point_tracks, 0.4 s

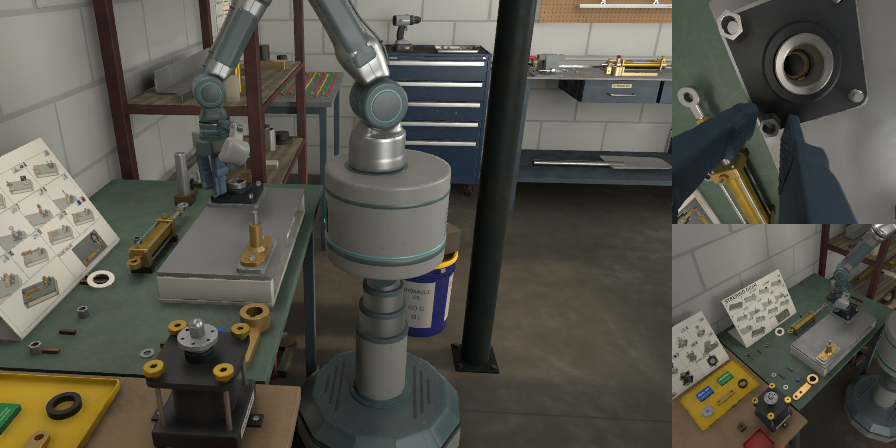R -296 -89 1425, 1 91 42, 77 26 -58, 28. Base. Camera 1441, 0 -91 -41
0: (213.3, 142.1, 1.375)
1: (211.9, 185.9, 1.439)
2: (224.3, 190.1, 1.412)
base: (0.000, 0.000, 0.000)

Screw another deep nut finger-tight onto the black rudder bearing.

0: (215.3, 141.4, 1.387)
1: (210.1, 187.8, 1.431)
2: (229.1, 186.1, 1.442)
